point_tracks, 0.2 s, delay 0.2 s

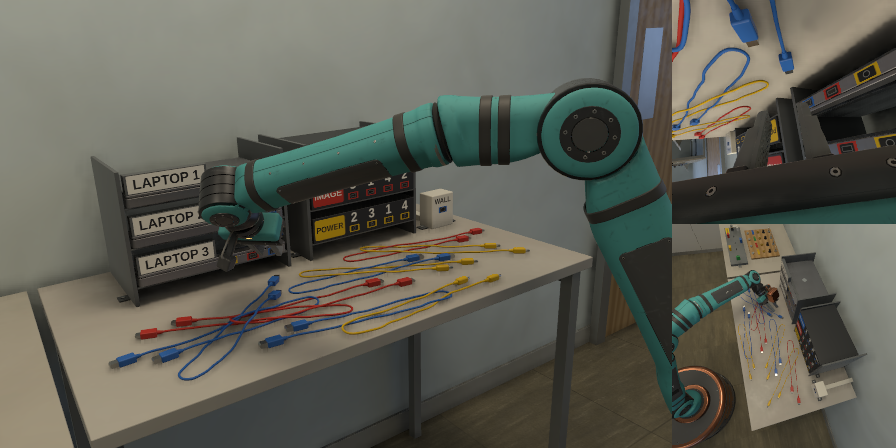R -133 49 1139, 22 42 88, -97 -2 25, 28. Camera 471, -5 -95 -30
0: (246.7, 222.2, 1.034)
1: (279.4, 248.2, 1.133)
2: (256.5, 247.4, 1.145)

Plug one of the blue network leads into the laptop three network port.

0: (238.6, 239.8, 1.044)
1: (273.2, 261.8, 1.144)
2: (250.9, 260.6, 1.157)
